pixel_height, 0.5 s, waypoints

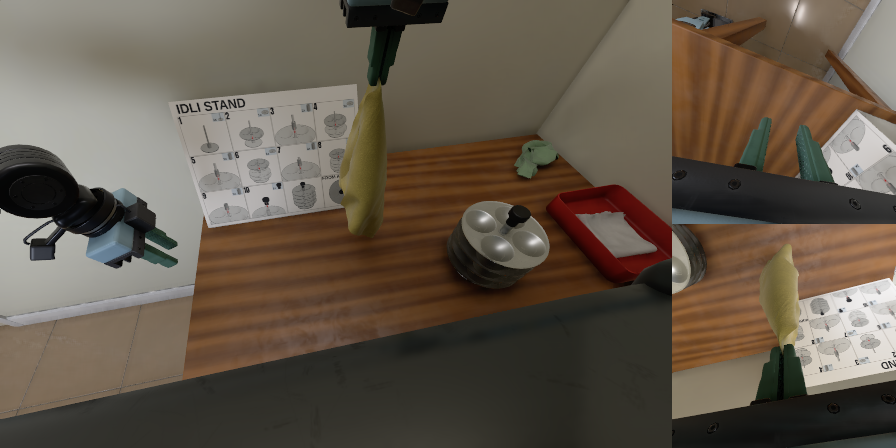R 59 171 390, -5 98 20, -98 -1 -19, 2. L -309 421 247, 24 97 10, -35 -1 94, 30. Base. Camera 565, 0 80 60, 100 0 0

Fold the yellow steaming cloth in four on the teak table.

R378073394500500500503 L168251144500501500500 B500500500
